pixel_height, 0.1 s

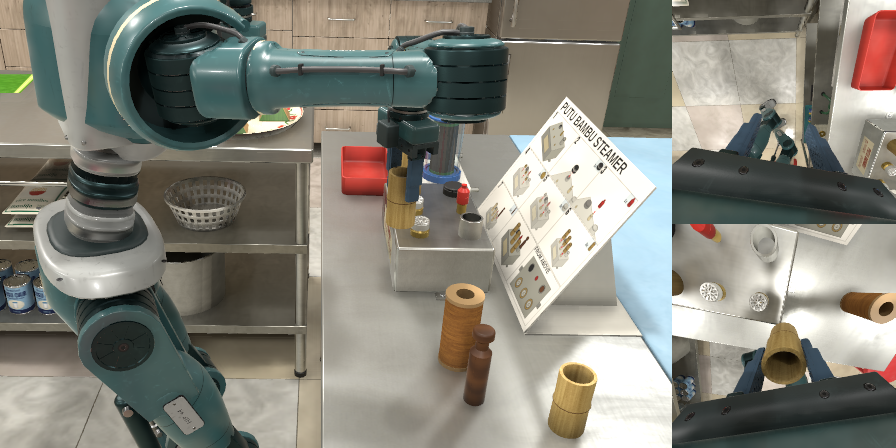R 121 470 1022, 0 100 -1, 43 -1 -90, 47. L -188 420 1408, 0 100 0, 97 0 -24, 61. Base. Camera 676, 1 47 88, 100 -3 0

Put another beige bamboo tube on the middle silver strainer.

R403170205501476499486 L237080256500500500500 B500500500
